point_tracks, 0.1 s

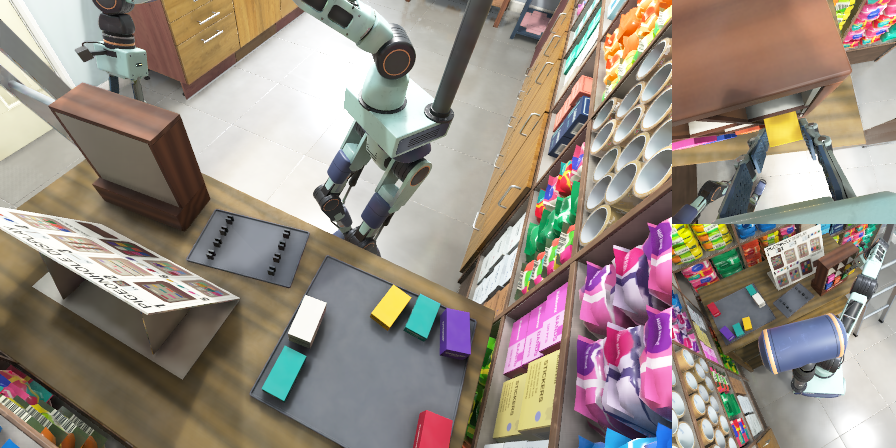R -540 -268 905, -20 81 55, -93 -33 15, 52. Base. Camera 1656, 7 -57 -82
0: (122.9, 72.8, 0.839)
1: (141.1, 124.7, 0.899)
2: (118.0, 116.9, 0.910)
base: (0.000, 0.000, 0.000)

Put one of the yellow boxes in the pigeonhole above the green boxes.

0: (122.5, 75.4, 0.840)
1: (140.1, 127.0, 0.901)
2: (117.7, 119.4, 0.912)
